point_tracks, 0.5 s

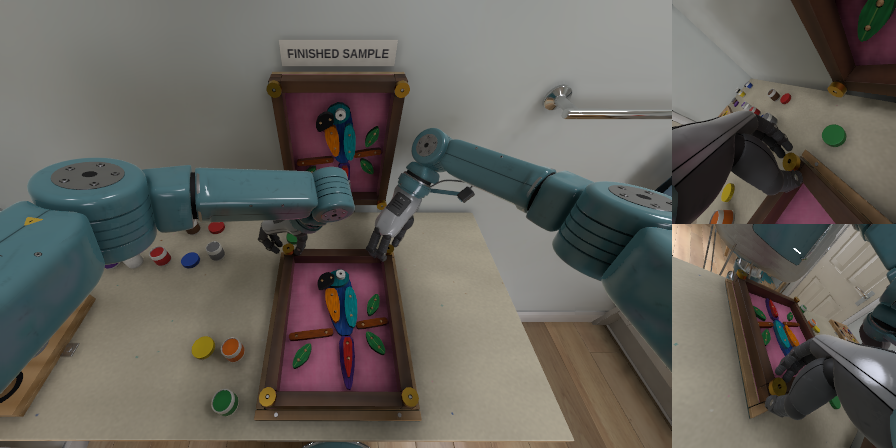R 114 53 604, 0 66 75, -77 48 -42, 32, tips 15 23 124, 24 70 125, 6 70 125. L -106 52 604, 0 66 75, 96 20 -17, 31, tips 15 -24 124, 24 -70 125, 6 -70 125. Base. Head 0 49. Camera 553, 0 -66 -75
0: (396.3, 208.8, 0.514)
1: (395.1, 241.1, 0.615)
2: (379.0, 253.4, 0.593)
3: (0.015, 0.023, 0.124)
4: (0.024, 0.070, 0.125)
5: (0.006, 0.070, 0.125)
10: (278.2, 208.6, 0.514)
11: (297.5, 249.4, 0.600)
12: (275.7, 244.4, 0.609)
13: (0.015, -0.024, 0.124)
14: (0.024, -0.070, 0.125)
15: (0.006, -0.070, 0.125)
base: (0.000, 0.000, 0.000)
head: (0.000, 0.849)

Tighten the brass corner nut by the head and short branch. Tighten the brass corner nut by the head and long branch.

0: (396.3, 208.8, 0.514)
1: (393.5, 242.3, 0.613)
2: (380.7, 252.0, 0.596)
3: (0.015, 0.027, 0.124)
4: (0.024, 0.064, 0.125)
5: (0.006, 0.062, 0.125)
10: (278.1, 208.8, 0.514)
11: (294.9, 249.1, 0.601)
12: (278.1, 245.2, 0.607)
13: (0.015, -0.030, 0.124)
14: (0.024, -0.063, 0.125)
15: (0.006, -0.062, 0.126)
head: (-0.001, 0.849)
